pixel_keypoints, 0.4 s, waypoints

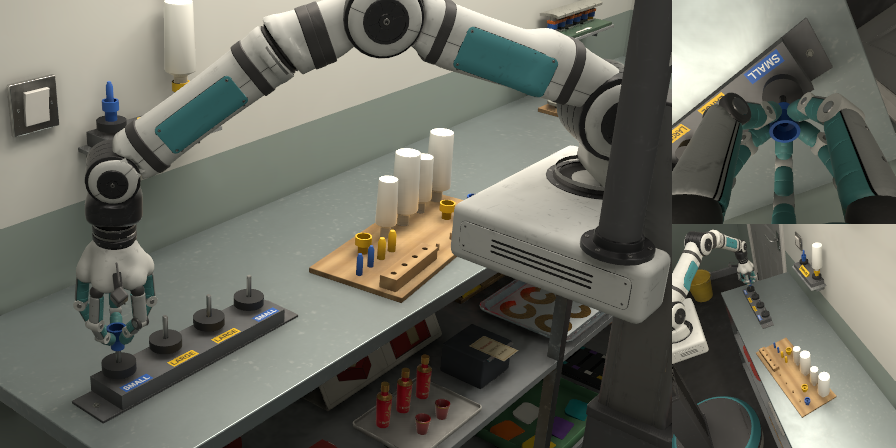R -315 152 1443, -8 88 47, -76 -36 54, 21, tips 0 -17 146, 18 -5 146, 11 16 146, -11 16 146, -17 -6 146. Base. Camera 865, 4 -90 -42

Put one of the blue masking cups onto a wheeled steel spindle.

R281559504289671506277660501t500520488i476512483m484475480r514474481l527513480
